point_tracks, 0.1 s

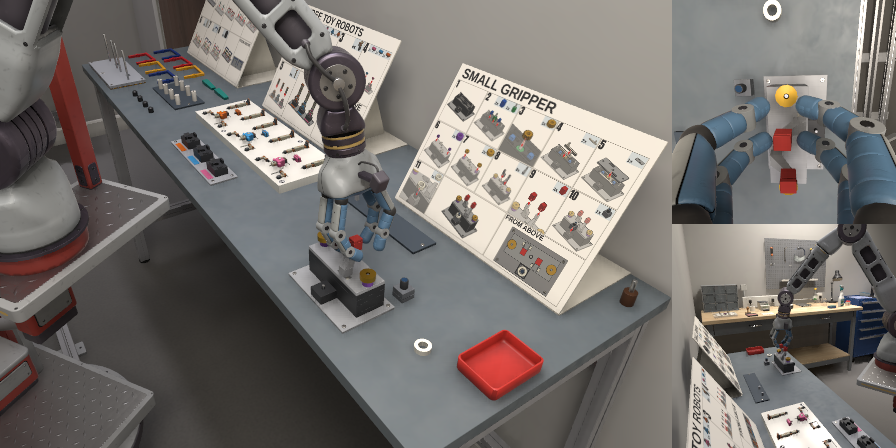R 37 29 840, 16 89 43, -84 36 -42, 22, tips 18 -19 147, 18 18 146, -18 20 147, -18 -19 146. Camera 619, 0 -83 -56
0: (347.7, 169.0, 0.788)
1: (370.6, 237.3, 0.849)
2: (348.2, 247.5, 0.831)
3: (0.018, -0.019, 0.147)
4: (0.018, 0.018, 0.146)
5: (-0.018, 0.020, 0.147)
6: (-0.018, -0.019, 0.146)

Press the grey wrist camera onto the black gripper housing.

0: (347.7, 161.5, 0.781)
1: (371.1, 230.8, 0.842)
2: (348.1, 241.1, 0.824)
4: (0.018, 0.019, 0.146)
5: (-0.018, 0.019, 0.147)
